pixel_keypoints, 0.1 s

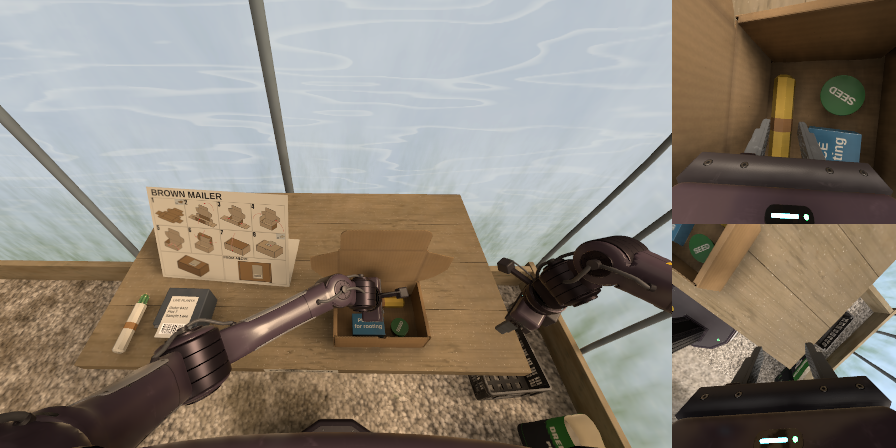R 411 223 654, 0 58 82, 71 -58 41, 60. L 129 235 818, 34 35 87, 0 93 -37, 39. Base. Head 0 49. Camera 1618, 0 -65 -76

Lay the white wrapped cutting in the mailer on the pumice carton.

L533609496543634494541598498 B500500500
